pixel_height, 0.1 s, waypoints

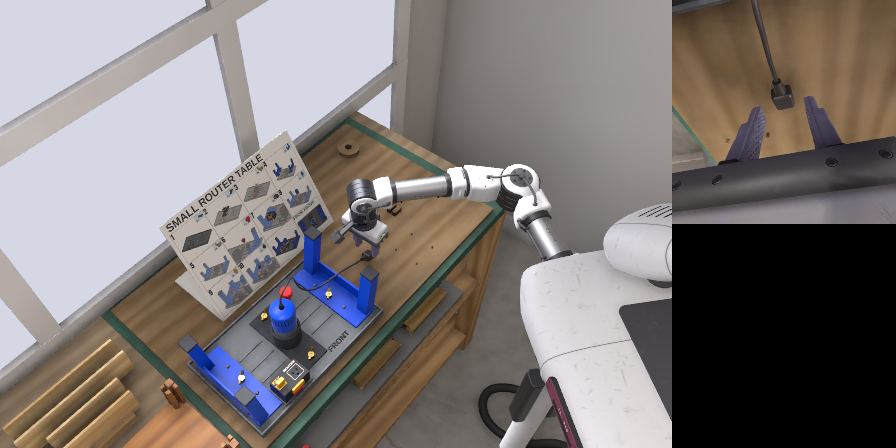R 31 1323 977, 6 100 8, -77 0 63, 45. Base. Camera 1392, -3 78 62, 100 4 0

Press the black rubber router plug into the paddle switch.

R367252038498496504500 B500500500
